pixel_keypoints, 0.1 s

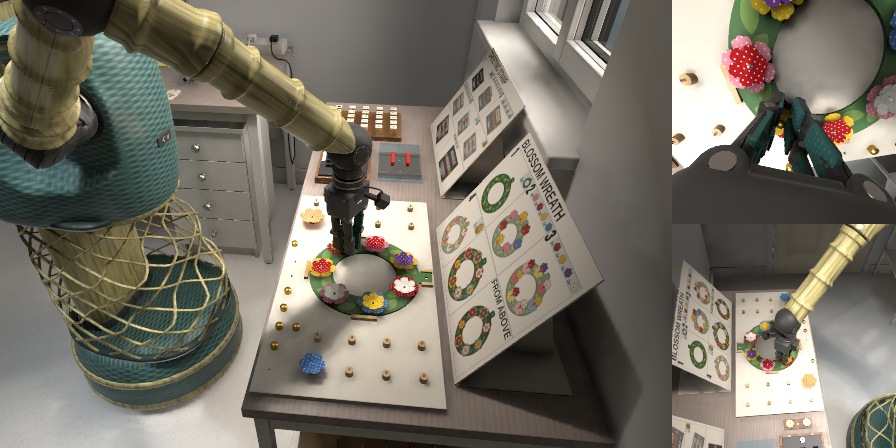R 24 38 1005, 0 79 62, -58 50 -64, 13. Camera 694, 0 -79 -61

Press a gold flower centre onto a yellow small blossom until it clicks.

R511460503513523501507533505
